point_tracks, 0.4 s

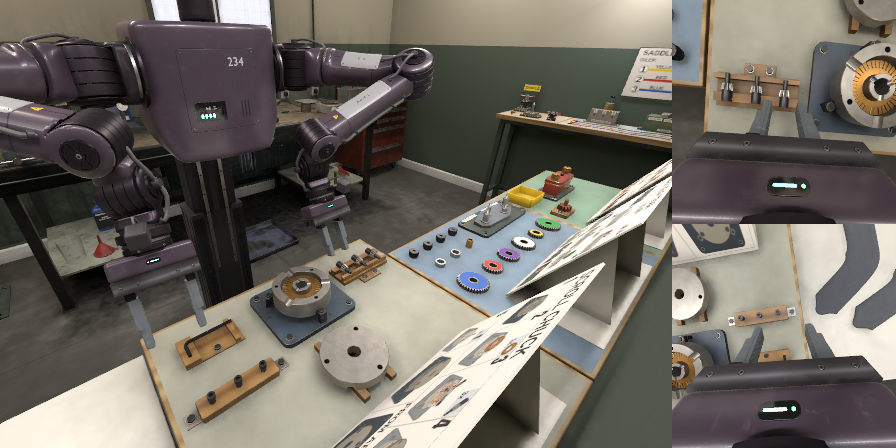R -237 154 477, 26 96 11, -81 28 -51, 60. L 3 59 795, 29 95 14, -76 32 -57, 34. Base. Camera 1375, 1 -87 -49
0: (148.6, 250.1, 0.464)
1: (202.5, 315.6, 0.497)
2: (144.7, 339.6, 0.456)
10: (322.0, 200.6, 0.778)
11: (327.9, 251.0, 0.780)
12: (344.5, 243.2, 0.811)
base: (0.000, 0.000, 0.000)

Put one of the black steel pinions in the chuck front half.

0: (148.2, 250.2, 0.464)
1: (202.1, 315.7, 0.497)
2: (144.3, 339.7, 0.456)
10: (322.3, 202.7, 0.780)
11: (328.2, 253.0, 0.782)
12: (344.7, 245.1, 0.813)
